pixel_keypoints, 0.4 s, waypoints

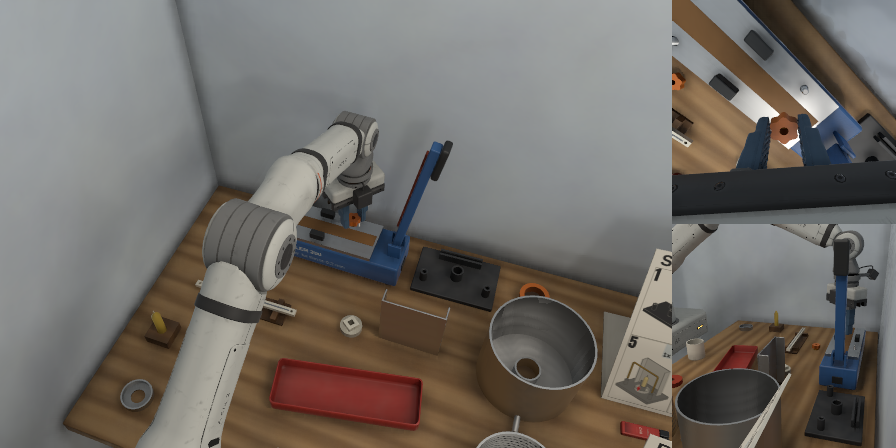R 34 -12 1213, 1 63 77, 88 -38 29, 27. Camera 1062, -1 -64 -77

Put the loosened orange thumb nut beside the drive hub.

R500488474495550480504544472
